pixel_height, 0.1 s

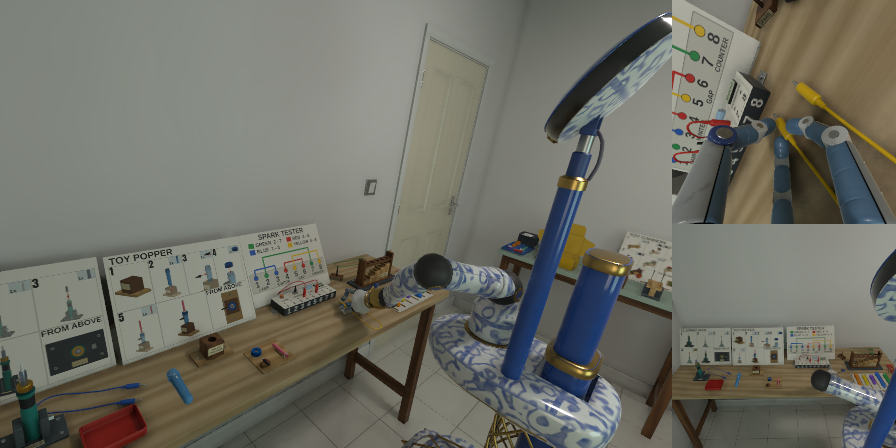R 125 697 1233, -52 55 66, 34 84 -44, 15, tips 0 -19 146, 13 4 146, -13 4 146. Base. Camera 711, 4 29 96, 99 -13 0

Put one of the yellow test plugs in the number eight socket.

R344303012500500500485t500500500i487497492m514498492 B500500500
